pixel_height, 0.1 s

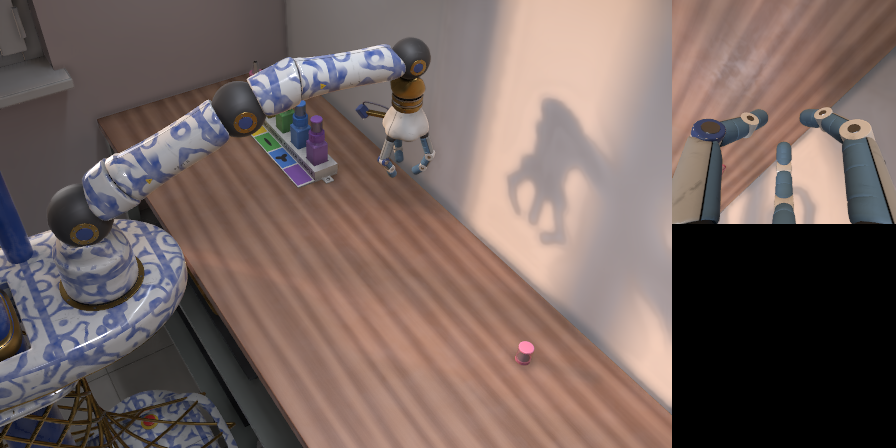R 145 895 1131, 2 100 2, 77 -3 64, 40, tips 0 -28 147, 24 14 147, -24 14 146. Base. Camera 1110, 0 69 73, 100 -1 0

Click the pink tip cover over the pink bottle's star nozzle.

R402164215500500500501t500500499i500500500m500500500 B501445500
